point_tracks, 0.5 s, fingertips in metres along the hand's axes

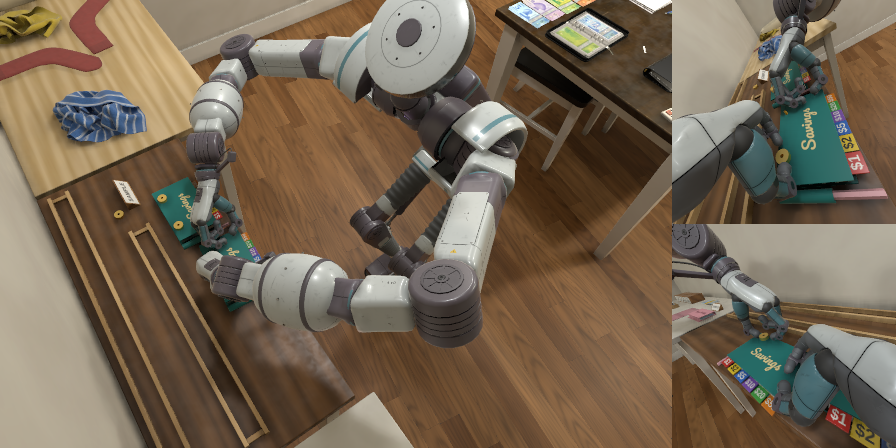R -285 42 1401, 51 75 43, -58 67 -46, 6, tips 27 40 132, 26 77 134, 9 54 91. L -284 156 1318, -1 55 84, 74 57 -36, 19, tips 24 -31 133, 25 -86 135, 9 -55 93. Camera 1218, 1 -55 -83
0: (201.3, 204.6, 1.350)
1: (232.1, 235.4, 1.407)
2: (225.7, 241.8, 1.396)
3 thumb: (0.027, 0.040, 0.132)
4 index: (0.026, 0.077, 0.134)
5 middle: (0.009, 0.054, 0.091)
10: (214.1, 261.8, 1.217)
11: (227.8, 289.5, 1.311)
12: (217.6, 280.2, 1.325)
13 thumb: (0.024, -0.031, 0.133)
14 index: (0.025, -0.086, 0.135)
15 middle: (0.009, -0.055, 0.093)

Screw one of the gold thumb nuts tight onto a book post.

0: (201.8, 206.2, 1.354)
1: (232.8, 236.5, 1.413)
2: (226.0, 243.4, 1.400)
3 thumb: (0.024, 0.039, 0.133)
4 index: (0.026, 0.078, 0.135)
10: (215.3, 262.3, 1.217)
11: (230.3, 287.9, 1.314)
12: (216.5, 283.2, 1.320)
14 index: (0.026, -0.086, 0.135)
15 middle: (0.009, -0.054, 0.092)
